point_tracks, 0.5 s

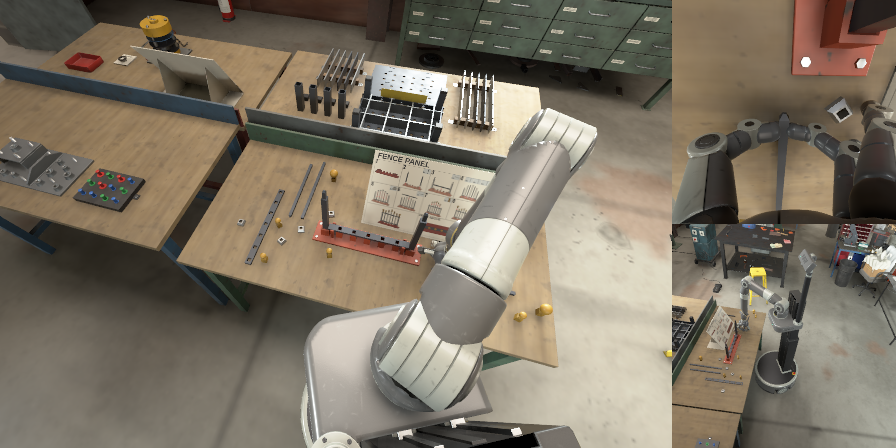R 370 171 1110, 1 48 88, 30 -84 45, 6, tips 0 -16 156, 30 106 171, 0 13 159, -30 105 171. Base. Head -10 58. Camera 1051, 0 -53 -85
0: (446.6, 257.4, 1.004)
1: (435.8, 273.0, 1.104)
2: (436.8, 266.6, 1.115)
3: (0.000, -0.016, 0.156)
4: (0.030, 0.106, 0.171)
5: (0.000, 0.013, 0.159)
6: (-0.030, 0.105, 0.171)
base: (0.000, 0.000, 0.000)
head: (-0.176, 1.014)

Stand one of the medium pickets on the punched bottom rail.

0: (465.7, 242.9, 0.905)
1: (446.7, 259.3, 1.007)
2: (447.5, 253.9, 1.017)
3: (0.000, -0.003, 0.149)
4: (0.030, 0.095, 0.176)
5: (0.000, -0.008, 0.145)
6: (-0.030, 0.095, 0.176)
